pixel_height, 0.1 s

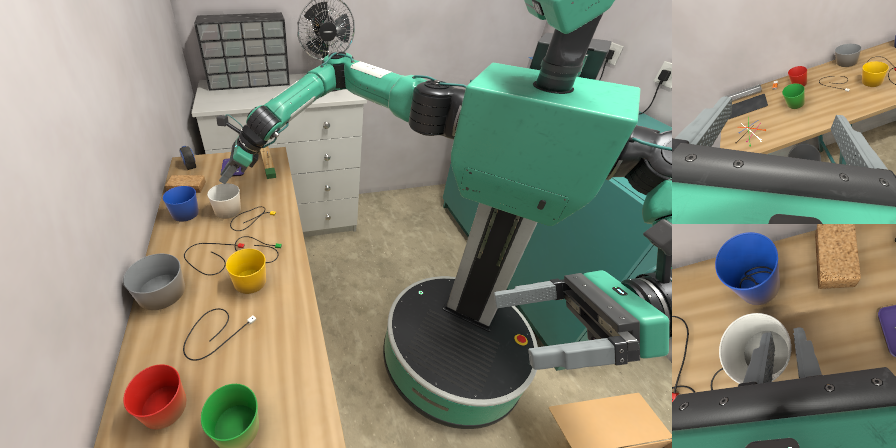R -326 593 916, -64 77 -7, -12 -1 99, 22. L 219 370 253, -96 27 0, 11 38 92, 110. Camera 693, 0 65 76, 100 0 0

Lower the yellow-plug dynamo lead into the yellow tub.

R224172111500500500500 L520324323
